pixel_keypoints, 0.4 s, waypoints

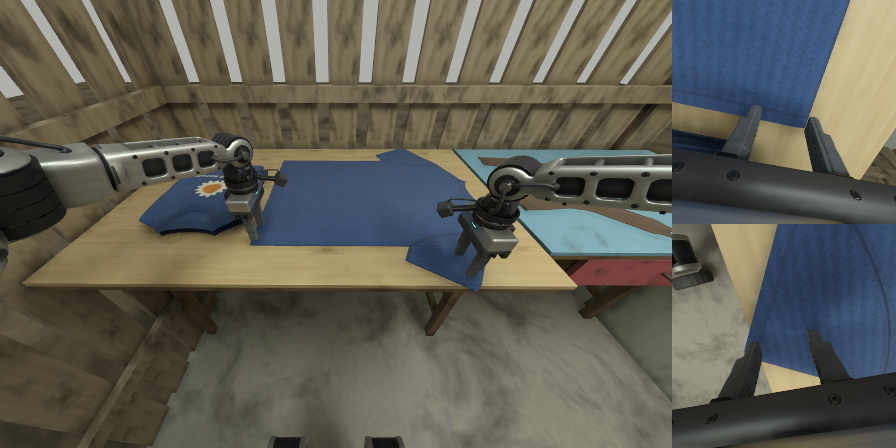R 290 83 501, 0 75 66, 0 -66 75, 50. L -207 10 585, 0 75 66, 0 66 -75, 48. Base. Head 0 41. Camera 1230, 0 -75 -66

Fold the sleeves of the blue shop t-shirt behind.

R647506535631583531618546528 L411458529 B500500500 E500500
